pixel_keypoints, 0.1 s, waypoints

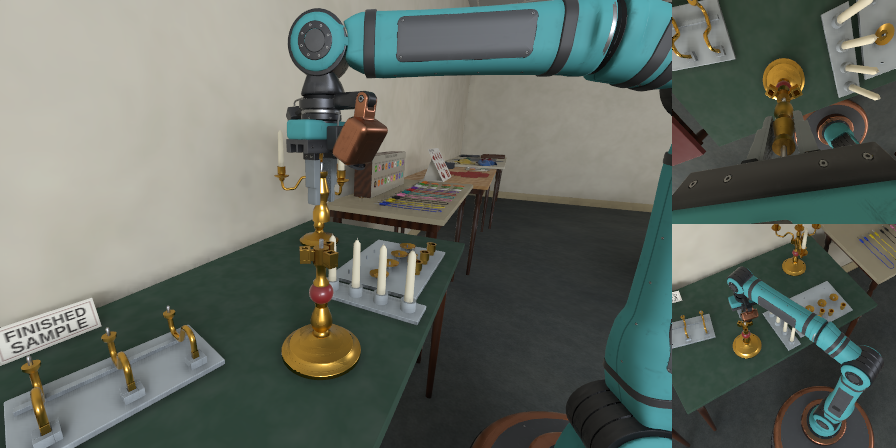R -24 -47 522, -1 96 28, 63 -21 75, 26. Base. Camera 411, 1 -96 -28

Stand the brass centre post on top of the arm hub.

R484369514480478532488475494
